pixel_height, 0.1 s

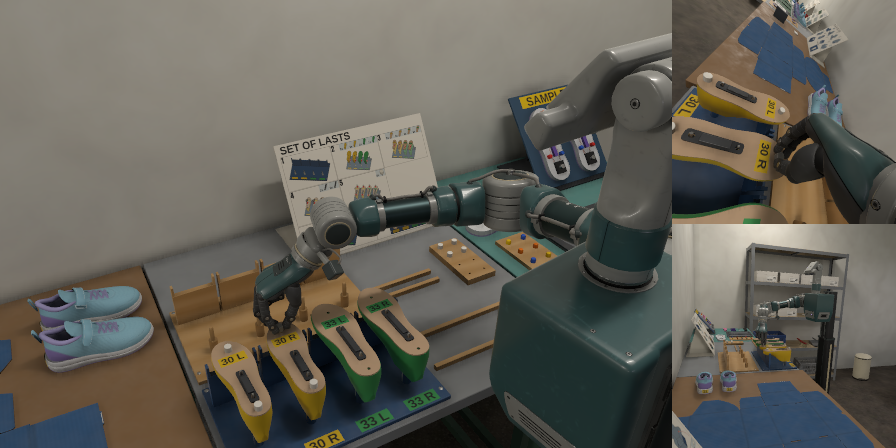R -122 750 849, -1 100 -1, -98 -2 -19, 5, tips 15 37 124, 24 56 126, 6 56 125, -10 43 56, -22 42 51. Base. Camera 880, -1 53 85, 100 3 0

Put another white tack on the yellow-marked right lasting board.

R279324126500500500495t501511496i498493498m500495498r500500500l500500500 B500500500
